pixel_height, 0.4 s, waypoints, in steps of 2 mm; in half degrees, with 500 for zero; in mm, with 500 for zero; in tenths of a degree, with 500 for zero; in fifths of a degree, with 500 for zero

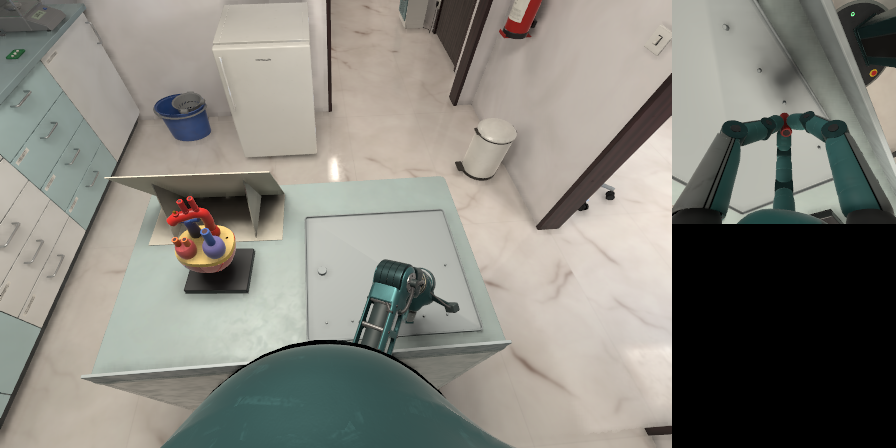R 173 783 300, 0 100 0, -88 0 -48, 7, tips 0 -9 151, 11 6 151, -11 6 151. Base. Head -5 54. Camera 1721, 0 81 58, 100 0 0

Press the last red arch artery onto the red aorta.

R382255534498482500514t500523484i470483476m529484477 B500500500 E501500
